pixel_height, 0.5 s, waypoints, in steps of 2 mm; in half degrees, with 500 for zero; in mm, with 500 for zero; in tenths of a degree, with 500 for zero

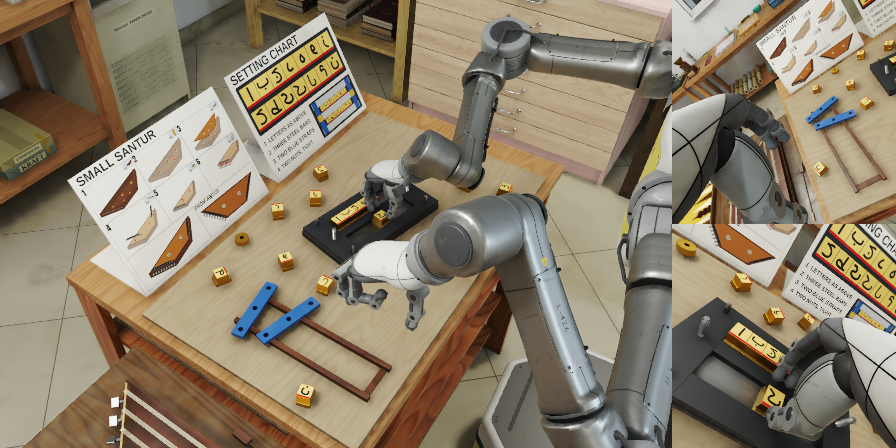R 95 952 1027, 0 100 1, -68 0 73, 29, tips 15 27 134, 26 72 135, 7 73 135, -11 46 64. L 63 694 554, 0 100 0, 86 0 -51, 75, tips 11 -6 134, 26 -97 136, 6 -97 135, -11 -43 72. Base. Camera 1843, 0 70 72, 100 0 0

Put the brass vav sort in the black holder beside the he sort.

R389183464500500500511t499496500i500507500m500505500r500497507 L354284551500516500475t502483499i499514499m500515499r500500499 B500500500
